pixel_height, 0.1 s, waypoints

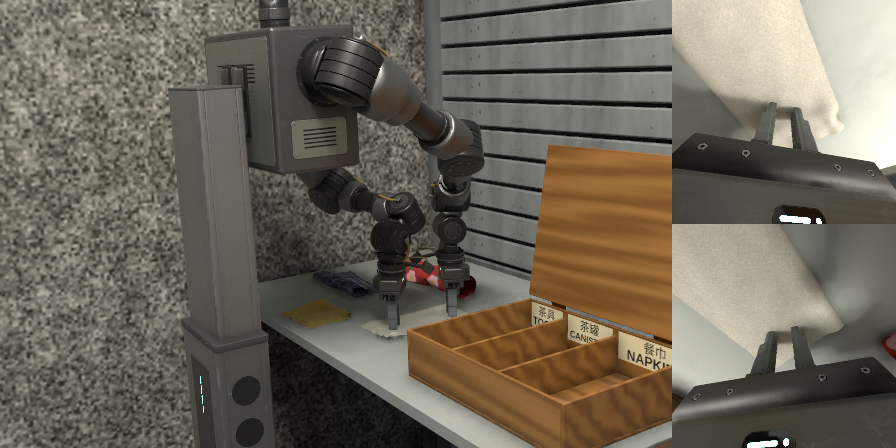R 252 625 1853, 0 100 0, 0 0 100, 22. L 105 625 1783, 0 100 0, -24 0 -97, 22. Base. Camera 639, -1 21 98, 100 6 0

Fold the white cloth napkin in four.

R450309013500498500500 L393322011500498500501 B500500500
